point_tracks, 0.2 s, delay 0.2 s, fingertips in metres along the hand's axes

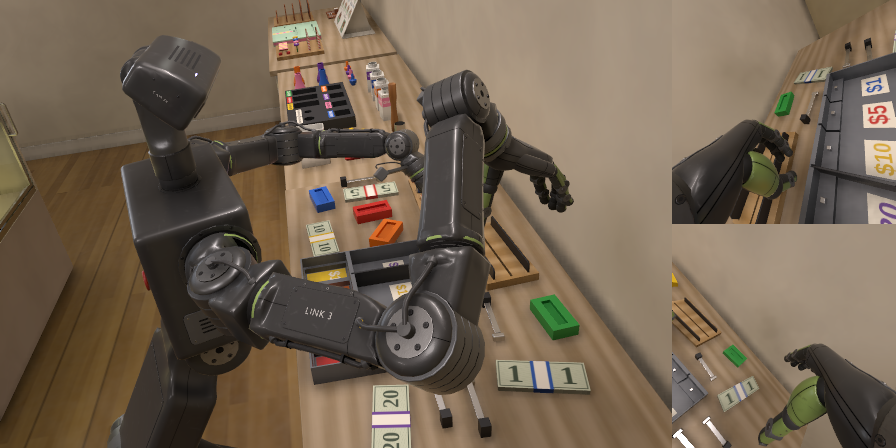R 260 -20 846, 12 84 53, 92 -29 25, 96, tips 15 -12 123, 21 106 124, 4 106 125, -13 107 122, -28 104 102. L 246 21 1311, 19 87 45, -69 -21 69, 20, tips 15 -29 124, 24 -64 125, 6 -64 126, -10 -40 66, -21 -39 60. Base. Camera 847, -12 -84 -53
0: (517.3, 133.2, 0.782)
1: (479.4, 220.7, 0.831)
2: (546.6, 197.7, 0.861)
3 thumb: (0.015, -0.012, 0.123)
4 index: (0.021, 0.106, 0.124)
5 middle: (0.004, 0.106, 0.125)
6 ring: (-0.013, 0.107, 0.122)
7 little: (-0.028, 0.104, 0.102)
10: (438.6, 184.3, 1.257)
11: (437.0, 230.3, 1.325)
12: (451.4, 234.2, 1.298)
13 thumb: (0.015, -0.029, 0.124)
14 index: (0.024, -0.064, 0.125)
15 middle: (0.006, -0.064, 0.126)
16 ring: (-0.010, -0.040, 0.066)
17 little: (-0.021, -0.039, 0.060)
base: (0.000, 0.000, 0.000)

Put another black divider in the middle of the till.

0: (517.2, 133.2, 0.782)
1: (479.4, 220.7, 0.831)
2: (546.6, 197.7, 0.860)
10: (458.9, 182.6, 1.264)
11: (456.3, 228.7, 1.332)
12: (473.3, 229.9, 1.312)
